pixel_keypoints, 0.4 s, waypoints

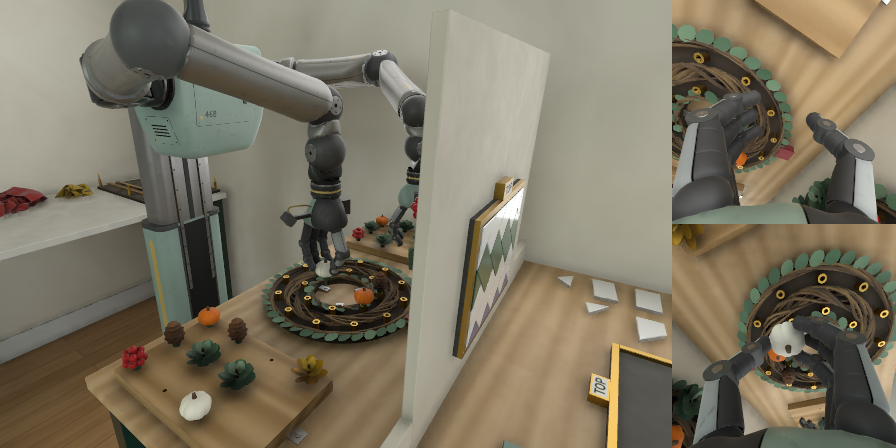R -19 84 773, 0 94 34, -62 -26 74, 36, tips 0 -23 144, 23 18 145, 0 31 147, -23 19 145. L 201 36 961, 0 94 33, 98 7 -20, 57, tips 0 36 145, 23 -34 146, 0 -39 147, -23 -34 146. Base. Camera 470, 0 -94 -34

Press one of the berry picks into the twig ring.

R528451649533528652521520632t500525490i500492498m500473491r500489497 L607436606614496616591499589t500501500i500499500m500503500r500499500 B500500500
